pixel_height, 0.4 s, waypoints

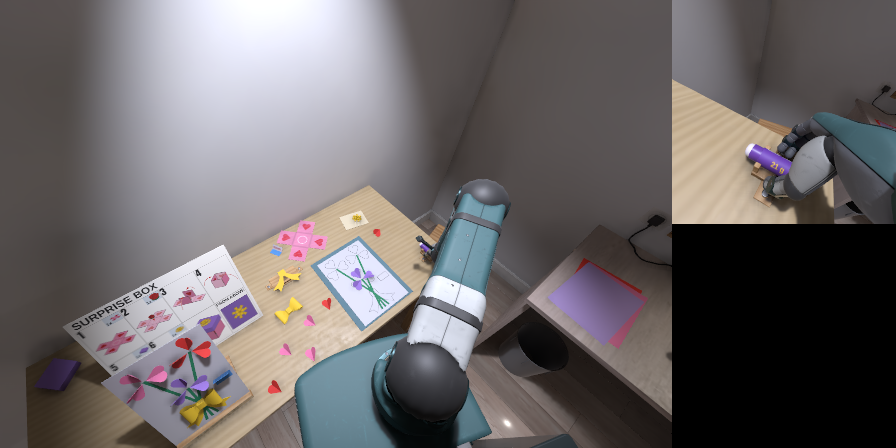R 381 936 617, -21 93 29, 81 0 59, 40, tips 15 20 124, 21 74 125, 4 76 125. Base. Camera 962, 0 78 63, 100 0 0

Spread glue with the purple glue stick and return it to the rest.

R430251026500500500491t500504500i500495500m500494500 B500500500
